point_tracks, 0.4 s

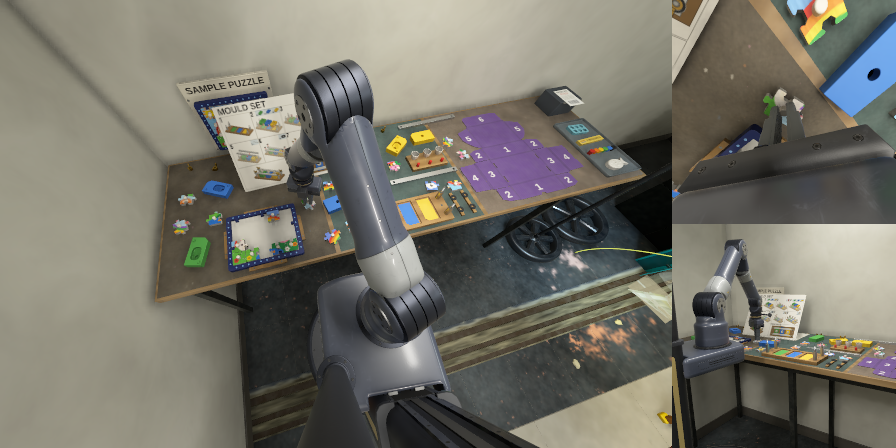R -106 -89 845, 0 47 88, 99 15 -8, 10. Base. Camera 732, 0 -47 -89
0: (302.9, 179.1, 0.739)
1: (303.1, 199.0, 0.846)
2: (311.0, 200.1, 0.844)
base: (0.000, 0.000, 0.000)

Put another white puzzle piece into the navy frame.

0: (302.5, 177.5, 0.730)
1: (303.3, 197.7, 0.838)
2: (310.2, 198.7, 0.836)
